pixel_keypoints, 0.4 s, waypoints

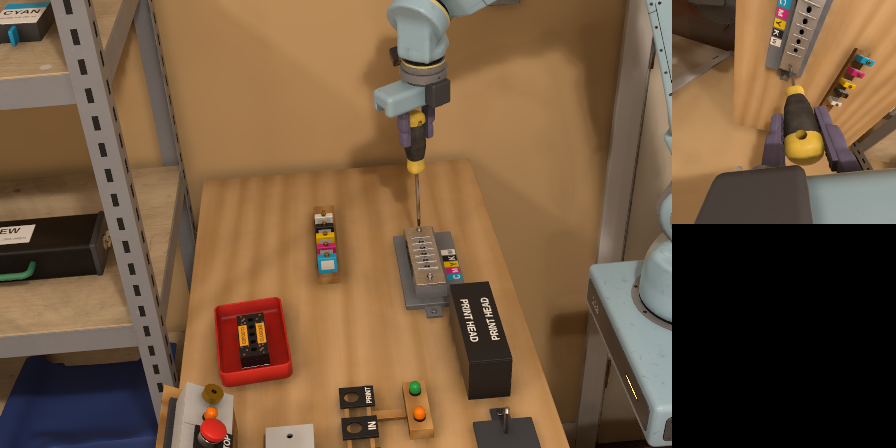R 133 -141 1377, 7 81 58, -84 36 -41, 31. Base. Camera 1755, -7 -82 -57

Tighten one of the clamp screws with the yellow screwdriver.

R586256503597358503576373504 B500500500
